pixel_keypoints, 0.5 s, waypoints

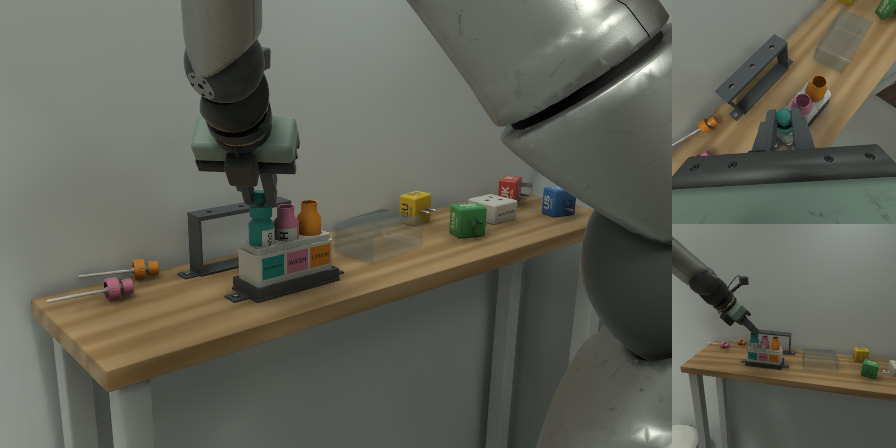R -94 -38 888, 6 53 84, 99 4 -10, 17. Camera 343, 1 -96 -28

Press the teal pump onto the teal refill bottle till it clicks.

R407355498412448498435450499
